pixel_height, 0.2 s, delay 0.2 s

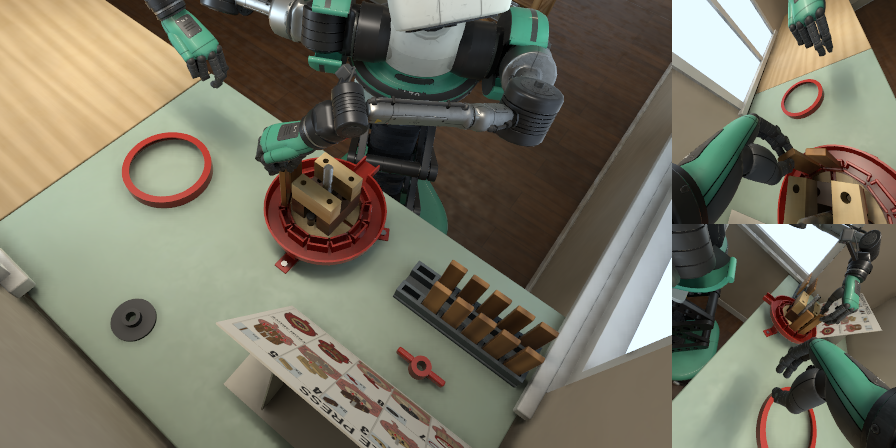R -222 703 749, 0 100 0, 77 0 -64, 21, tips 15 28 124, 23 64 125, 6 65 126, -10 40 66, -22 39 60. L -56 700 520, -3 100 3, 99 3 -16, 7, tips 15 -36 124, 23 -58 125, 6 -58 125, -10 -43 56, -22 -42 51. Base. Camera 895, 5 87 49, 100 -6 0

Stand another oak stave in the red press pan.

R209074192500500500501t500500500i500500500r500500500l500500500 L283169182500500500493t501489497i500506498m500505498r500500500l501501501 B500500500
